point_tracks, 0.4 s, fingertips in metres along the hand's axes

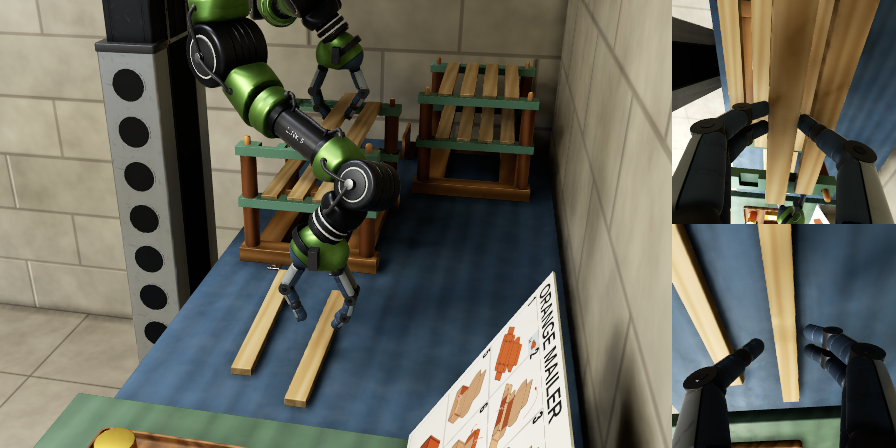R -25 142 1176, 0 91 42, 98 9 -19, 42, tips 0 -30 145, 12 29 147, -12 29 146. L 3 -222 1473, -3 90 43, 98 12 -17, 26, tips 0 22 145, 12 -22 146, -12 -22 146. Base. Camera 688, 0 -91 -43
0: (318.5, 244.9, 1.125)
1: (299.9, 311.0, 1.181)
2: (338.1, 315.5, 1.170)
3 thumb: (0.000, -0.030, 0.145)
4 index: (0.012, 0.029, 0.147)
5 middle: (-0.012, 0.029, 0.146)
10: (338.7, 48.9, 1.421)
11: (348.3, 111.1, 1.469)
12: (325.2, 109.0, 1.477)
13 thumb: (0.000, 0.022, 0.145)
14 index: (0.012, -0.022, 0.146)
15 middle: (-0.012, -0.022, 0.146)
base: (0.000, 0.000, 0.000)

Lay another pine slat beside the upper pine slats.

0: (318.3, 248.0, 1.128)
1: (299.7, 313.7, 1.184)
2: (337.8, 318.3, 1.173)
4 index: (0.012, 0.028, 0.147)
10: (338.7, 50.1, 1.422)
11: (344.6, 111.8, 1.472)
12: (328.8, 110.3, 1.477)
13 thumb: (0.000, 0.005, 0.138)
14 index: (0.012, -0.008, 0.142)
15 middle: (-0.012, -0.008, 0.142)
